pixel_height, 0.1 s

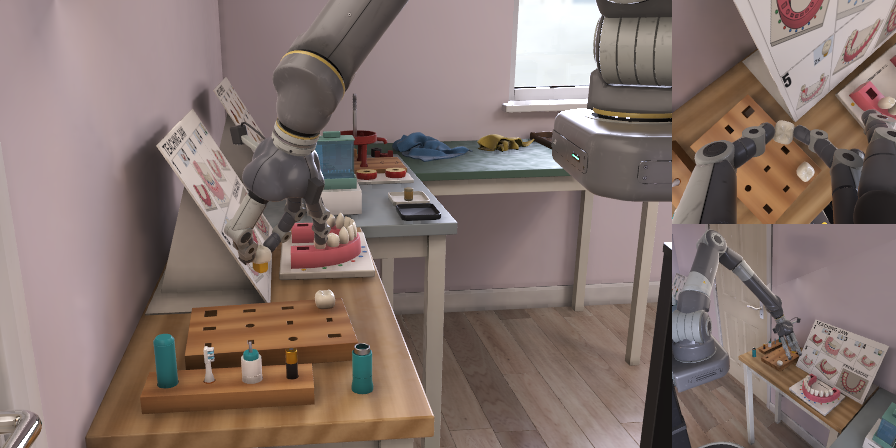R -116 316 964, -32 90 31, 63 -4 77, 24, tips 0 -24 176, 30 107 170, 0 23 178, -30 105 171. Base. Camera 435, 0 28 96, 100 2 0

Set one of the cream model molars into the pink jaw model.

R273238121500483499485t500506498i500492504m500492497r500494503 B500500500
